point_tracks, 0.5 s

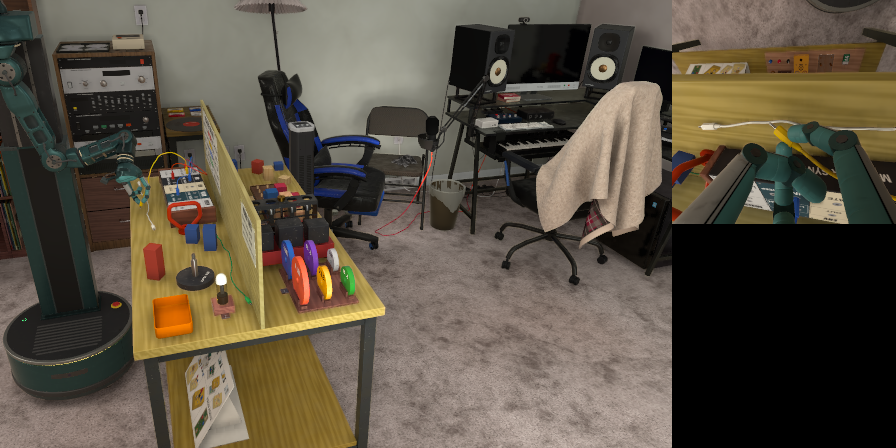R -762 -88 2179, 27 90 35, 25 -42 87, 19, tips 0 28 103, 12 7 150, -11 6 149. Base. Camera 1792, 3 -89 -45
0: (126.7, 171.8, 2.137)
1: (136.3, 202.4, 2.162)
2: (141.9, 198.5, 2.196)
3: (0.000, 0.028, 0.103)
4: (0.012, 0.007, 0.150)
5: (-0.011, 0.006, 0.149)
base: (0.000, 0.000, 0.000)

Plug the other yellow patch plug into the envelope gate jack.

0: (123.6, 171.8, 2.125)
1: (140.4, 198.1, 2.180)
2: (144.3, 194.1, 2.196)
3: (0.000, 0.029, 0.103)
4: (-0.001, -0.001, 0.141)
5: (0.001, 0.000, 0.142)
